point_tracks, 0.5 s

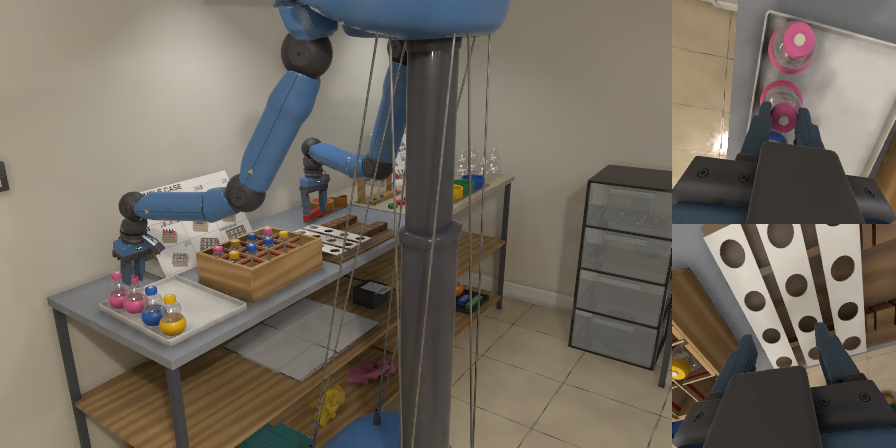R -77 -53 2035, 3 95 32, 74 -23 63, 68. L -565 148 1565, -18 87 45, 61 -26 75, 29. Base. Camera 740, -3 -95 -32
0: (312.4, 176.0, 1.997)
1: (304.4, 211.0, 2.007)
2: (322.8, 205.7, 2.063)
10: (132.4, 239.1, 1.510)
11: (139.4, 273.3, 1.583)
12: (123.9, 279.2, 1.546)
base: (0.000, 0.000, 0.000)

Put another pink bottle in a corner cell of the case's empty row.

0: (312.5, 176.0, 1.997)
1: (304.4, 210.9, 2.007)
2: (322.9, 205.7, 2.063)
10: (138.5, 203.5, 1.497)
11: (145.0, 239.8, 1.569)
12: (130.1, 244.7, 1.534)
